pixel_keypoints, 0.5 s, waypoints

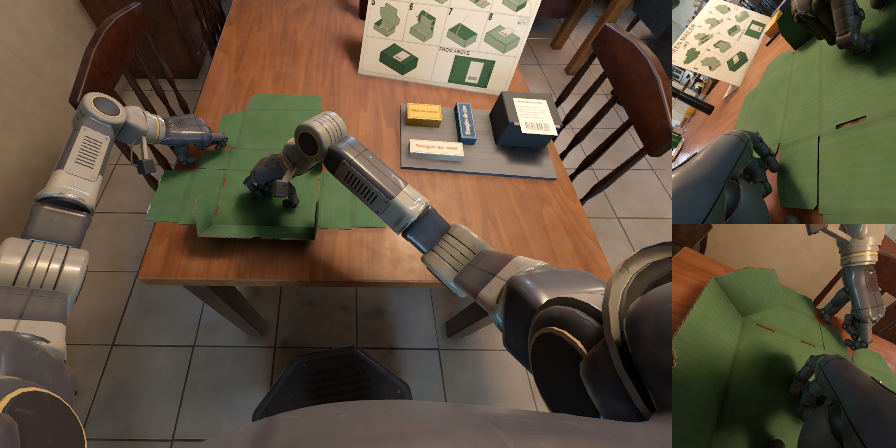R -139 -51 697, -2 57 82, -93 -32 20, 31, tips 16 16 107, 16 79 107, 6 44 74, -10 40 66, -21 39 60. L -315 -169 763, 0 28 96, -88 46 -14, 30, tips 16 -16 107, 16 -78 108, 6 -44 74, -10 -40 66, -21 -39 59. Base. Head -9 60. Camera 1339, 0 -50 -87

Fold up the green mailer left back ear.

R431415522451478517429466519t498498501i499506503m500500500r500500500l500500500 L358356506367405504389391506t500500500i500501500m500500500r500500500l500500500 B500500500
